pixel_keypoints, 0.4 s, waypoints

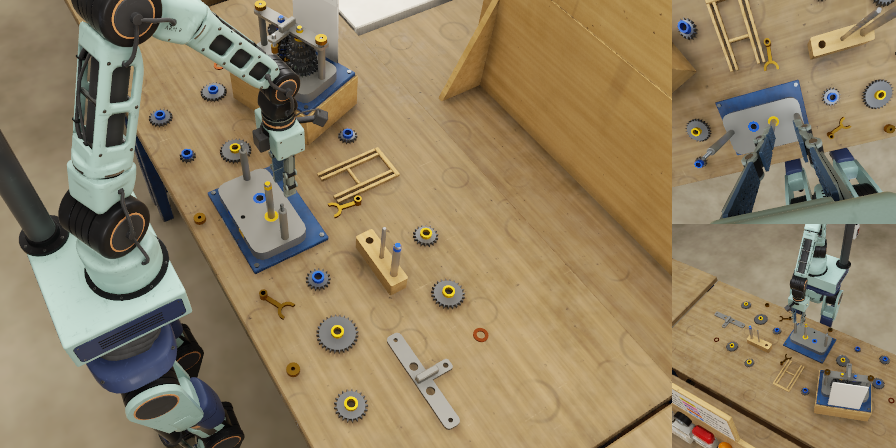R -109 -91 1422, -1 58 82, 50 71 -50, 34. Base. Camera 1301, 0 -58 -81

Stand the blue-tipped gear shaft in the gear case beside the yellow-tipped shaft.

R515423467508466469521493469 B500500500
